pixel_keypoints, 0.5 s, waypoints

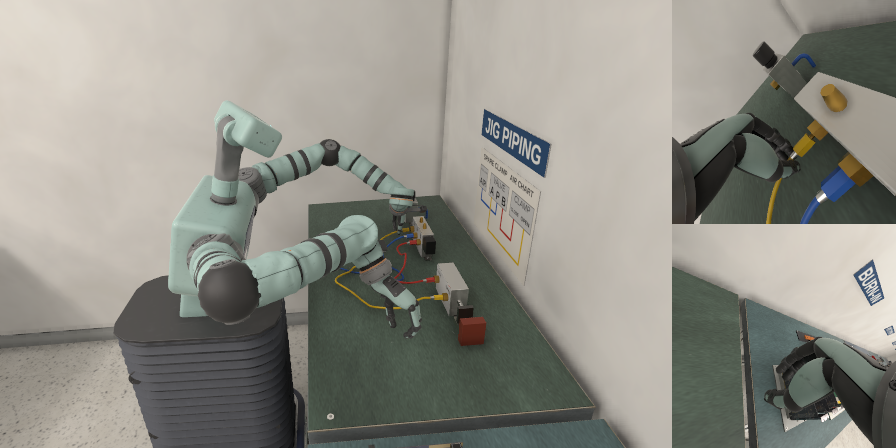R 131 207 849, 5 90 44, 75 26 -61, 25, tips 13 20 105, 17 58 105, 3 58 105. L 234 23 1579, 5 90 44, 7 44 -90, 6, tips 13 -28 105, 18 -46 105, 3 -48 105. Base. Camera 781, -5 -90 -44

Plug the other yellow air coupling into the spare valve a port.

R565577500556646498572657502t500500500i500500500m500500501 L562464500562509503560506497t500496500i500501500m500510500 B500500500
